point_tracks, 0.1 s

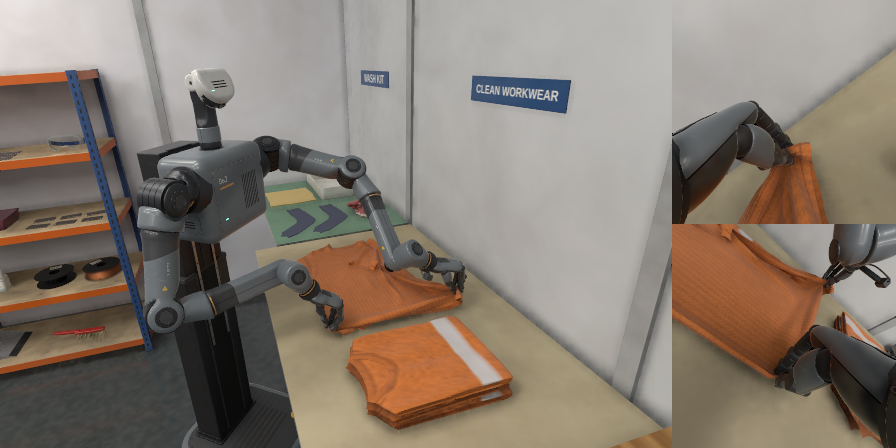R -20 304 1269, 2 93 37, 96 -12 25, 0, tips 15 39 124, 24 52 125, 6 52 126, -13 48 121. L 393 208 1326, 37 82 43, -89 45 -8, 0, tips 15 -36 125, 24 -51 125, 6 -52 125, -13 -48 121. Base. Camera 791, -6 -92 -38
0: (327.5, 287.6, 1.225)
1: (325.2, 322.1, 1.266)
2: (331.5, 321.0, 1.271)
3: (0.015, 0.039, 0.124)
4: (0.024, 0.052, 0.125)
5: (0.006, 0.052, 0.126)
6: (-0.013, 0.048, 0.121)
10: (447.4, 258.3, 1.274)
11: (454.2, 288.9, 1.325)
12: (459.5, 286.1, 1.327)
13: (0.015, -0.036, 0.125)
14: (0.024, -0.051, 0.125)
15: (0.006, -0.052, 0.125)
16: (-0.013, -0.048, 0.121)
base: (0.000, 0.000, 0.000)

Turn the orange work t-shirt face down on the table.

0: (327.3, 287.6, 1.224)
1: (325.1, 322.2, 1.266)
2: (331.4, 321.0, 1.271)
3: (0.019, 0.058, 0.117)
4: (0.023, 0.039, 0.120)
5: (0.006, 0.043, 0.122)
6: (-0.012, 0.048, 0.121)
10: (442.7, 257.2, 1.258)
11: (449.3, 288.4, 1.308)
12: (454.8, 285.6, 1.310)
13: (0.019, -0.061, 0.117)
14: (0.023, -0.038, 0.120)
15: (0.006, -0.045, 0.122)
16: (-0.013, -0.047, 0.120)
